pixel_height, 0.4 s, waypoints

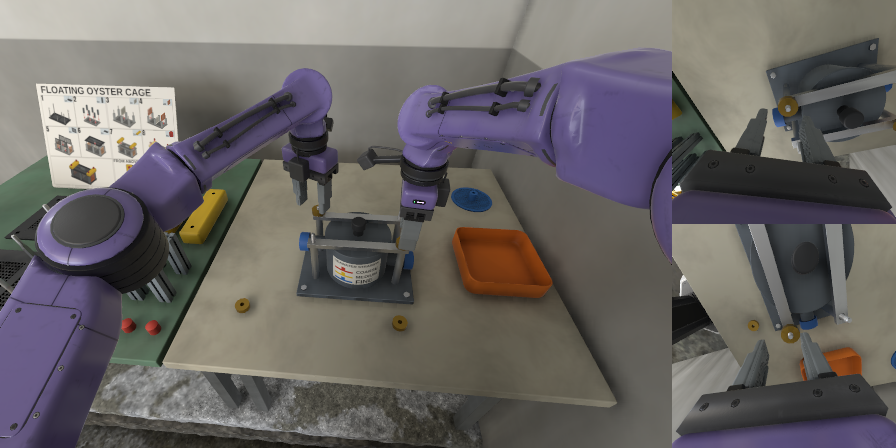R 131 381 392, 0 100 0, 20 0 98, 46. L -48 388 491, 0 100 -1, 86 -1 -51, 46. Base. Camera 556, 0 68 74, 100 0 0

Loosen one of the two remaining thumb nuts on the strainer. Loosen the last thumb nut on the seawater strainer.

R405231167501518500500 L318198167501515500500 B500500500
